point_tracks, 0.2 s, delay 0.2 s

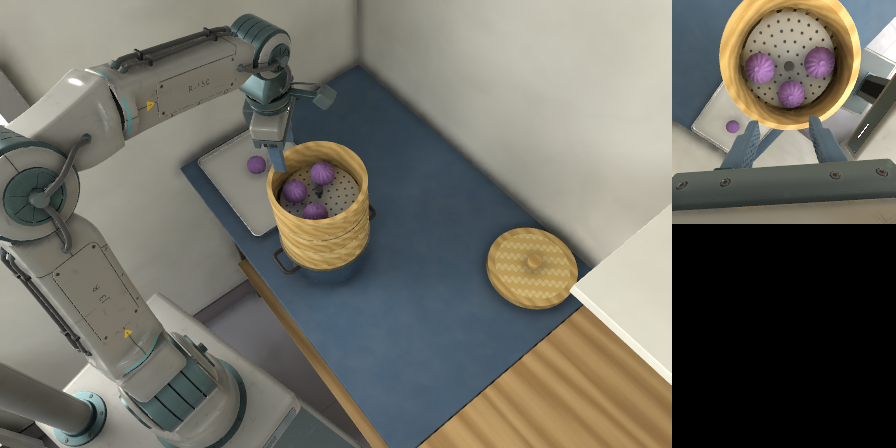R -90 -125 911, 6 50 86, -13 86 -49, 54. Camera 1042, -5 -51 -86
0: (270.3, 100.2, 0.807)
1: (285.9, 132.7, 0.929)
2: (278.1, 167.1, 0.892)

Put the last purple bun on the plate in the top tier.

0: (249.4, 73.5, 0.856)
1: (266.5, 108.0, 0.978)
2: (258.3, 139.5, 0.941)
